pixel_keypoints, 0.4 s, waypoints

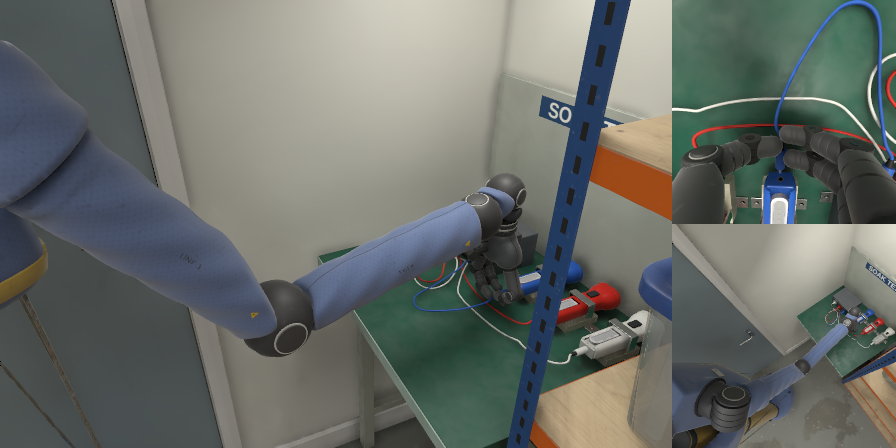R 358 161 1119, 9 85 52, -35 -46 81, 0, tips 0 -13 159, 15 4 161, -15 10 160. Base. Camera 748, -5 -86 -50

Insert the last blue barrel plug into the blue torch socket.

R665538502664606503657599502t500510494i500492494m500491496 B500500500
